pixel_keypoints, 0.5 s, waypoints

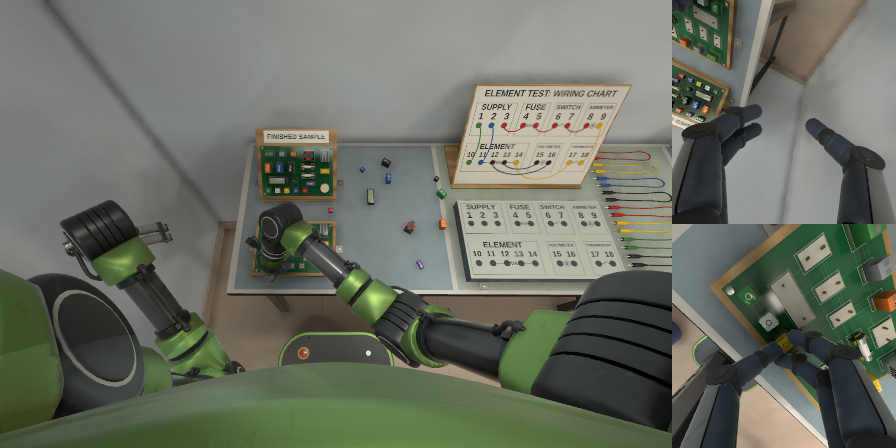R -154 119 887, 1 29 96, 49 -84 25, 0, tips 0 -10 143, 12 12 146, -12 -5 141. L -419 37 702, 3 0 100, -93 37 2, 48, tips 0 33 145, 12 -32 147, -12 -32 147. Base. Head 0 65. Camera 851, 0 -42 -91

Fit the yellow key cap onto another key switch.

R438551512445567511448558511t500522489i500469482m500491494 L274528500t500500500i500500500m500500500 B500500500
